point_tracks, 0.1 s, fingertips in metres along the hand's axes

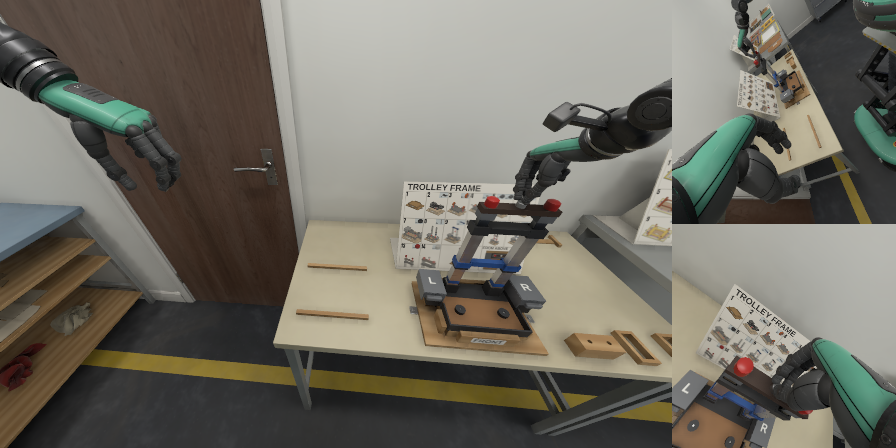R 391 -57 462, 0 79 62, 10 -62 78, 0, tips 15 41 125, 24 53 125, 6 51 126, -10 40 66, -21 39 59. L -299 -68 353, 1 78 62, -100 6 -6, 38, tips 15 -20 125, 24 -73 125, 7 -74 126, -10 -40 66, -21 -39 60. Base. Head 5 35. Camera 1375, -1 -79 -62
0: (561.0, 135.3, 0.387)
1: (527.7, 197.7, 0.454)
2: (522.2, 192.6, 0.470)
3 thumb: (0.015, 0.041, 0.125)
4 index: (0.024, 0.053, 0.125)
5 middle: (0.006, 0.051, 0.126)
6 ring: (-0.010, 0.040, 0.066)
7 little: (-0.021, 0.039, 0.059)
10: (94.2, 93.1, 0.279)
11: (126.1, 180.9, 0.352)
12: (164.8, 179.3, 0.355)
13 thumb: (0.015, -0.020, 0.125)
14 index: (0.024, -0.073, 0.125)
15 middle: (0.007, -0.074, 0.126)
16 ring: (-0.010, -0.040, 0.066)
17 little: (-0.021, -0.039, 0.060)
base: (0.000, 0.000, 0.000)
head: (0.089, 0.604)

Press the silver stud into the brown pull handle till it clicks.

0: (558.6, 139.0, 0.392)
1: (526.0, 200.3, 0.458)
2: (520.6, 195.2, 0.474)
3 thumb: (0.016, 0.052, 0.120)
4 index: (0.022, 0.048, 0.123)
5 middle: (0.006, 0.045, 0.122)
16 ring: (-0.010, -0.040, 0.065)
